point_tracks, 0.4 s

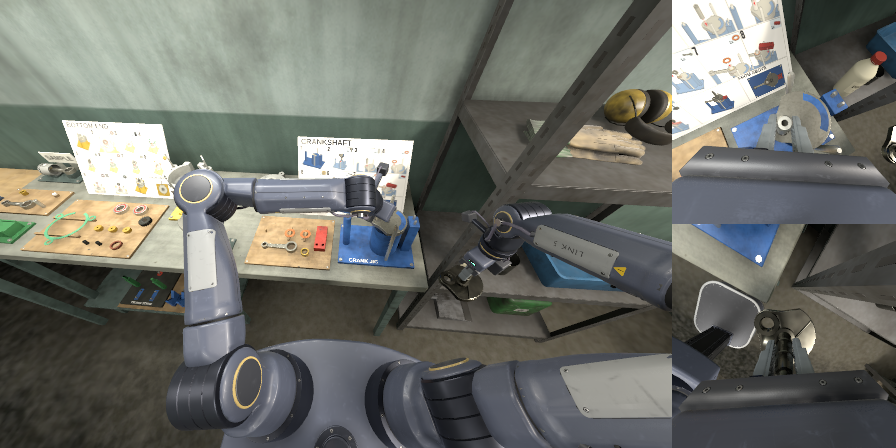R 358 132 606, 0 62 78, 88 -38 30, 23. L 134 -42 683, 38 9 92, 80 47 -37, 20. Base. Head 4 51. Camera 997, 0 -63 -78
0: (491.3, 248.1, 0.512)
1: (461.6, 275.5, 0.600)
2: (472.9, 268.4, 0.613)
10: (369.9, 202.4, 0.572)
11: (384.9, 212.2, 0.675)
12: (373.4, 206.4, 0.690)
base: (0.000, 0.000, 0.000)
head: (0.070, 0.889)

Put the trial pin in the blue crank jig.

0: (491.8, 247.2, 0.510)
1: (465.2, 273.0, 0.601)
2: (470.4, 269.7, 0.606)
10: (369.3, 204.9, 0.580)
11: (381.4, 212.8, 0.686)
12: (375.7, 209.9, 0.694)
